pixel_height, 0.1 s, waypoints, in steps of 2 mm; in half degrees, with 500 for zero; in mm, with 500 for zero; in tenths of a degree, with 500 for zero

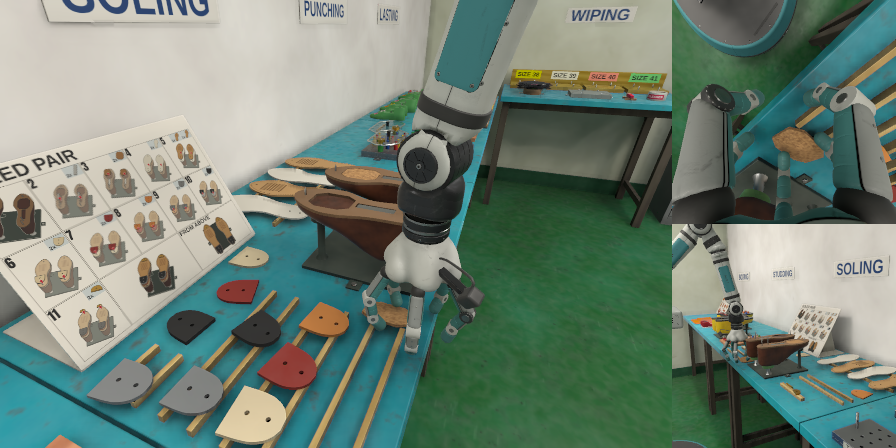R 113 385 409, 0 100 0, -84 0 54, 83, tips 0 -50 147, 47 -15 147, 29 40 147, -29 40 146, -47 -15 147. Base. Camera 1209, 0 48 88, 100 1 0

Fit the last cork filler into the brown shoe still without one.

R414317412500499500501t500500500i499500500m500500500r500500501l500500501 B500501500
